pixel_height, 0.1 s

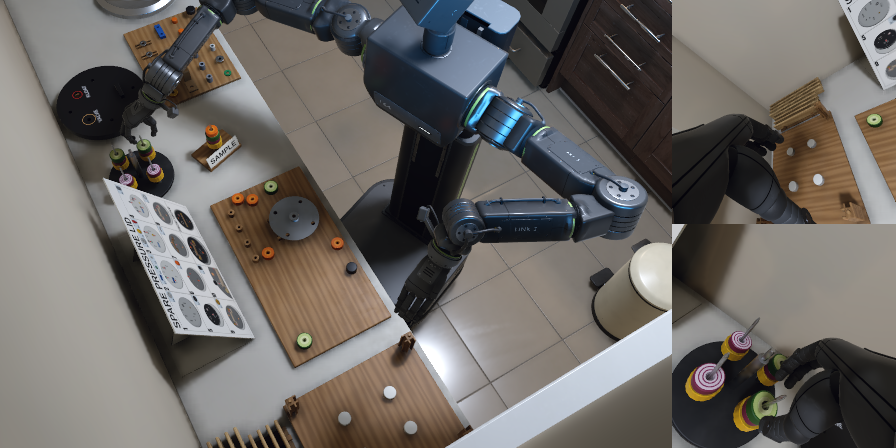R -474 1380 986, 0 100 -1, -93 0 -36, 38, tips 13 15 105, 21 65 105, 6 66 106, -9 36 47, -18 35 43. L 181 1199 481, 0 100 0, 63 0 77, 81, tips 13 10 103, 18 -89 104, 3 -90 105, -11 -90 102, -24 -88 86. Base. Camera 1515, 2 88 47, 100 -2 0

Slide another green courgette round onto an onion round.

R156135150497486498515t500491500i500507500m500507500r500499505l501498504 L413292316500500500500 B500500500
